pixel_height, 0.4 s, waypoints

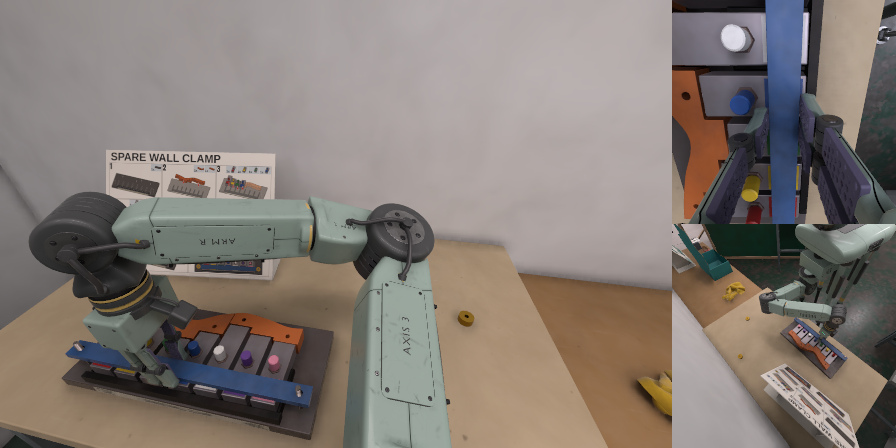R -257 415 249, 4 100 0, -19 0 -98, 26. Base. Camera 482, 0 54 84, 100 0 0

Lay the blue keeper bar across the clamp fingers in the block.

R168363067500500500510
